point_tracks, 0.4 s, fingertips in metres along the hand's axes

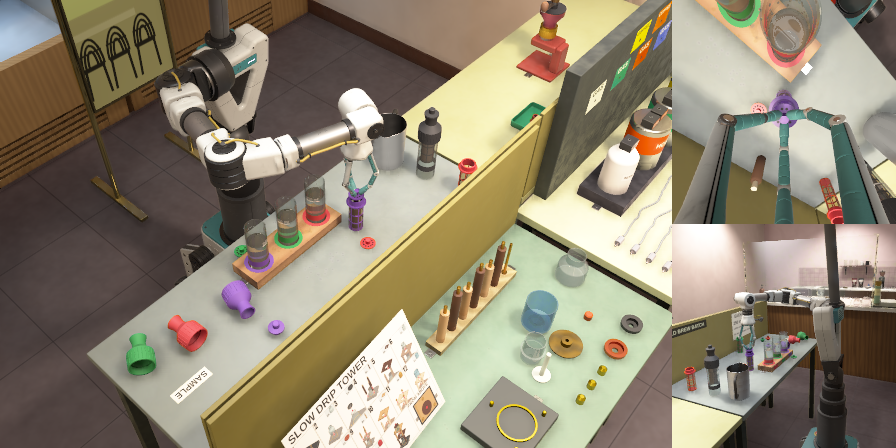R 56 -92 1999, 1 68 73, 54 -62 57, 8, tips 0 -10 199, 9 5 199, -9 6 200. Base. Camera 1546, -1 -68 -73
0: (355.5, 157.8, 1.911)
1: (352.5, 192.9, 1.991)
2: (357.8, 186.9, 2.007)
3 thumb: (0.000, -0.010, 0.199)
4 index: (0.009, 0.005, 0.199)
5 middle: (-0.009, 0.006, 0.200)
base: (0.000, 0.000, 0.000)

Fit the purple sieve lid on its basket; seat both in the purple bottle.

0: (355.4, 161.8, 1.922)
1: (353.2, 195.6, 2.004)
2: (356.9, 191.3, 2.016)
3 thumb: (0.000, 0.005, 0.194)
4 index: (-0.007, -0.004, 0.192)
5 middle: (0.008, -0.007, 0.192)
